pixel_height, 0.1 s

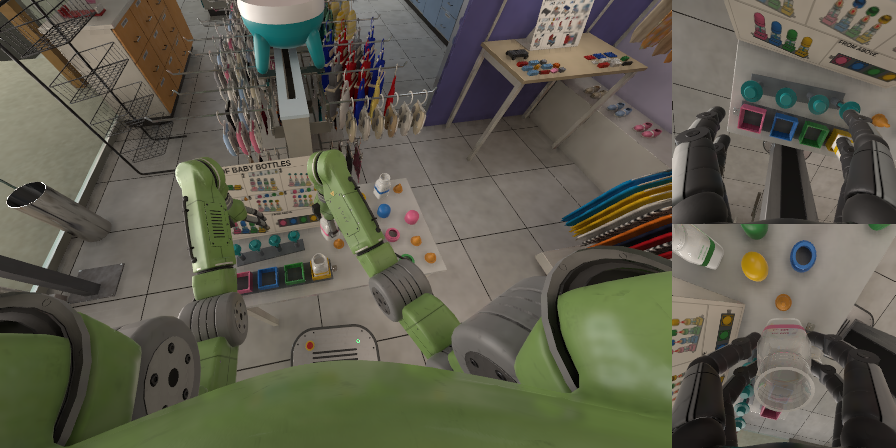R -18 637 371, 0 100 0, 55 0 -84, 48, tips 19 -32 146, 18 33 146, -18 33 146, -18 -32 146. L -297 630 337, 0 100 0, 90 0 43, 126, tips 18 74 147, 18 -74 147, -18 -74 147, -18 74 147. Base. Camera 846, 0 87 50, 100 0 0

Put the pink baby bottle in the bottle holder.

R329222208500500500485t500513497i500480495m500480495r500520495 L242230216 B512488555
